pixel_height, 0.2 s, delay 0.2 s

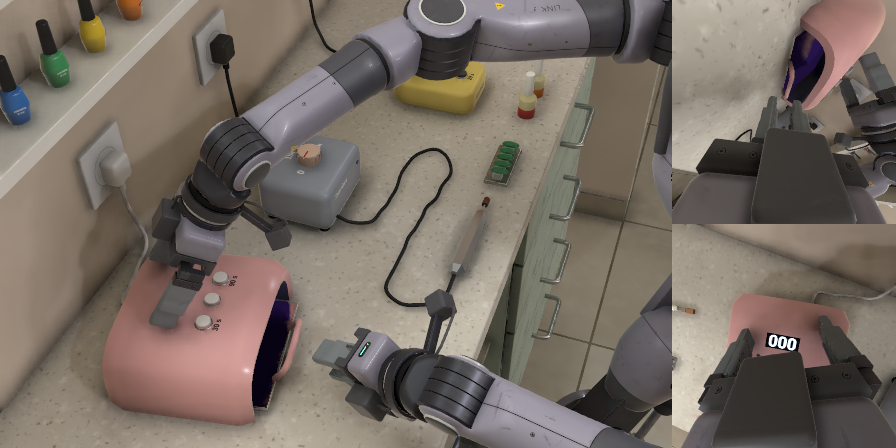R -241 777 739, -51 85 -8, -15 0 99, 94. L -42 822 654, -58 51 63, -58 -81 12, 21. Camera 882, -3 68 73, 100 5 0

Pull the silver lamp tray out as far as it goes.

R166290094501500498501 L305354043501500500500
